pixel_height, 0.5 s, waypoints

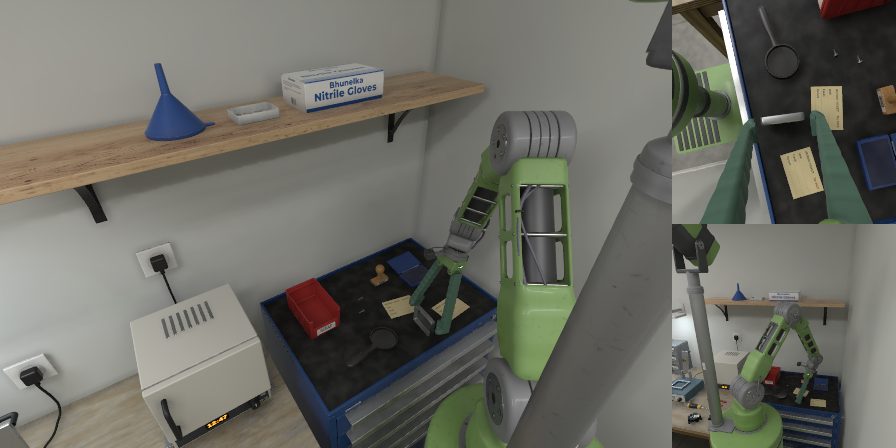R 259 850 761, -25 96 -12, -44 0 90, 107. Camera 902, -2 55 83, 100 3 0

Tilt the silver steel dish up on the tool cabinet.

R427314051500500500463
